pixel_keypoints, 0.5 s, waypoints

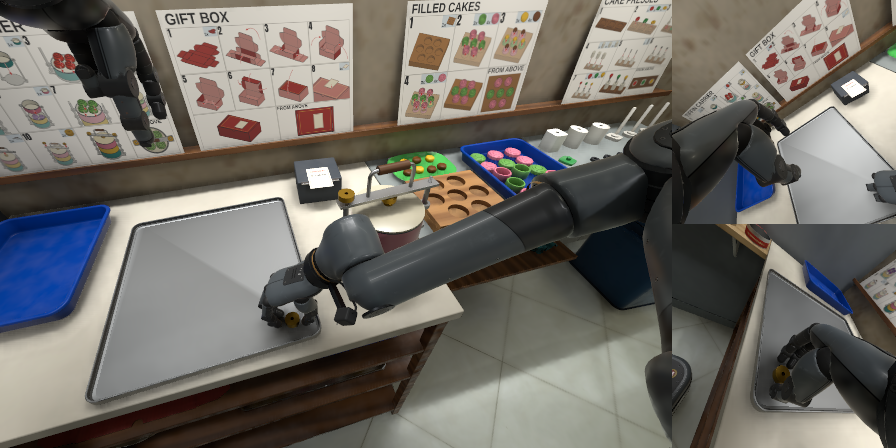R -82 174 528, 0 72 69, -100 -6 6, 35, tips 17 21 124, 26 72 125, 6 72 125, -13 41 66. L -212 -118 319, 0 72 69, 35 65 -68, 31, tips 17 -14 123, 26 -78 125, 6 -44 75, -13 -40 66. Base. Head -7 43. Camera 512, 0 -73 -69

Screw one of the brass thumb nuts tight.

R447582500472641500440637500t500500500i500500500m500500500r500500500 L244136501305376427315314562t500526499i502473499m500444550r500500500 B500500500
